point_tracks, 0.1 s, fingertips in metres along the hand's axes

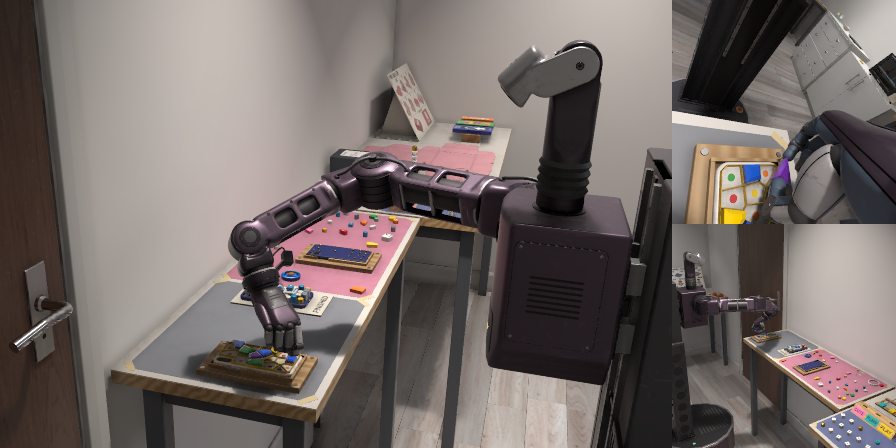R -88 221 1229, -2 94 34, 60 28 -75, 11, tips 14 22 90, 14 55 91, 6 36 60, -8 34 54, -18 33 49. Base. Camera 1500, 3 -94 -34
0: (283.4, 288.0, 1.188)
1: (278.8, 347.6, 1.240)
2: (288.7, 355.3, 1.217)
3 thumb: (0.014, 0.022, 0.090)
4 index: (0.014, 0.055, 0.091)
5 middle: (0.006, 0.036, 0.060)
6 ring: (-0.008, 0.034, 0.054)
7 little: (-0.018, 0.033, 0.049)
base: (0.000, 0.000, 0.000)

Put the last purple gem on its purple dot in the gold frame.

0: (280.2, 299.6, 1.180)
1: (275.2, 359.4, 1.232)
2: (285.5, 366.7, 1.210)
4 index: (0.014, 0.054, 0.091)
5 middle: (0.006, 0.036, 0.061)
